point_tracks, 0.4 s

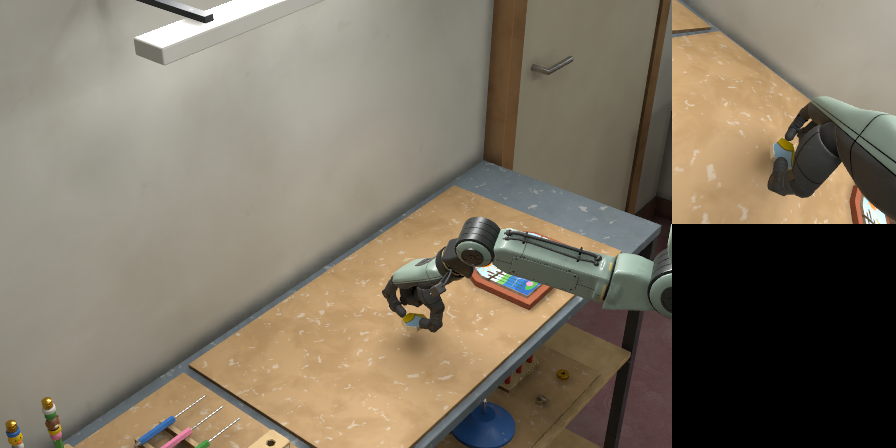R 151 190 1850, 2 85 53, -73 -35 59, 21, tips 23 29 129, 23 83 131, 8 54 76, -14 52 67. Base. Camera 1227, -2 -84 -54
0: (414.1, 270.0, 1.787)
1: (420.5, 325.0, 1.838)
2: (404.2, 316.3, 1.862)
3: (0.023, 0.029, 0.129)
4: (0.023, 0.083, 0.131)
5: (0.008, 0.054, 0.076)
6: (-0.014, 0.052, 0.067)
base: (0.000, 0.000, 0.000)

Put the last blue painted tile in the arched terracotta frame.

0: (449.3, 243.8, 1.858)
1: (449.3, 296.7, 1.912)
2: (444.6, 289.5, 1.933)
3: (0.022, 0.034, 0.127)
4: (0.024, 0.076, 0.128)
